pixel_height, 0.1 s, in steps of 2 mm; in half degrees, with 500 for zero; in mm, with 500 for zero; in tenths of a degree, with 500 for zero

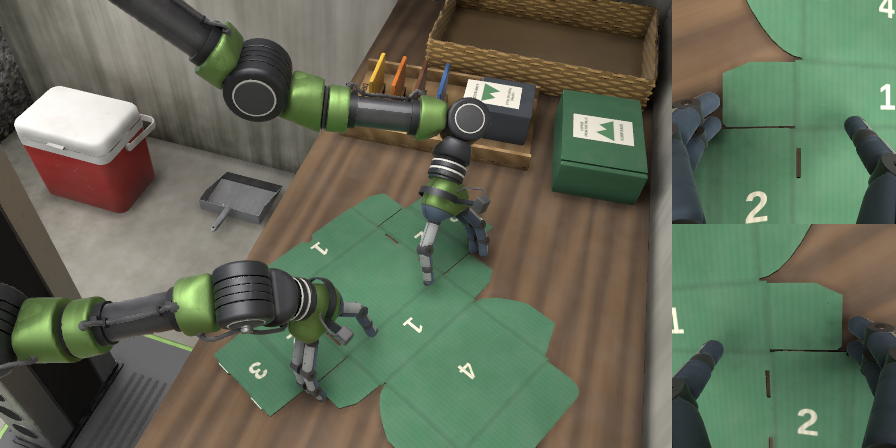R 6 837 480, 35 93 -13, -68 16 -72, 110, tips 0 -64 145, 12 63 147, -12 64 146. L 199 836 668, 20 87 -45, -77 -15 -62, 110, tips 0 64 146, 12 -63 147, -12 -64 146. Base. Camera 1687, 0 74 67, 100 0 0

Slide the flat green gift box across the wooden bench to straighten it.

R334356424500495500499t500500501i500500500m500499500 L440257424500495502499t500500500i500500500m500501500 B500500500
